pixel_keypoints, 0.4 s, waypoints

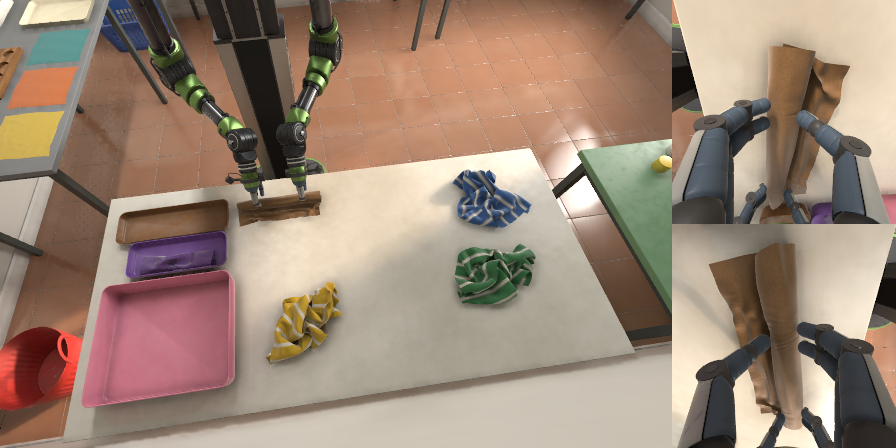R -286 -95 1178, 3 51 86, -13 -85 51, 29, tips 0 -24 146, 12 23 147, -12 23 146. L -126 -116 1185, 3 51 86, 14 85 -51, 28, tips 0 23 146, 12 -23 146, -12 -23 147. Base. Camera 1057, -1 -44 -90

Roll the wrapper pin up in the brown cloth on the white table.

R415416528422462504423454507t500506499i500496500m500497500 L460408528466454505465446507t500495499i500503500m500504499 B500500500
